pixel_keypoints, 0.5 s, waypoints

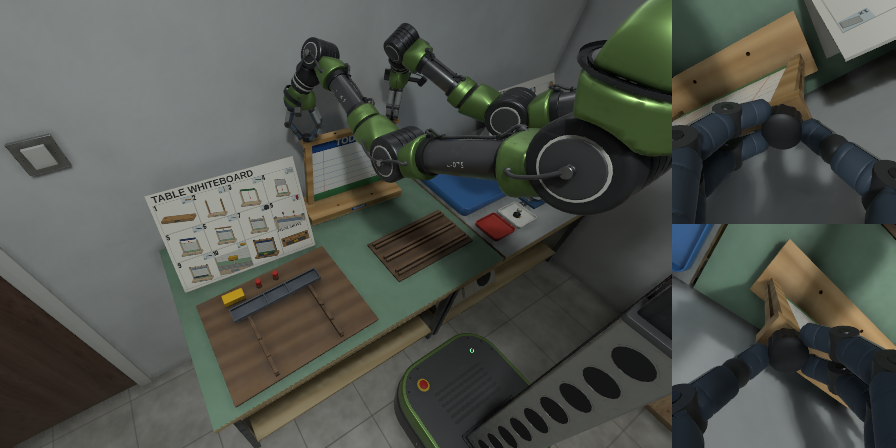R 190 -367 1110, -4 74 67, -29 63 -72, 18, tips 0 -17 145, 12 19 147, -12 18 146. L -90 -269 1014, 9 69 72, -99 -1 13, 18, tips 0 19 145, 12 -17 147, -12 -17 146. Base. Camera 874, 1 -68 -73

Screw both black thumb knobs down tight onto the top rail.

R563277498560330500552336500t500497500i500502500m500502500 L463308503463363508476368494t500503500i500498500m500498500 B500500500
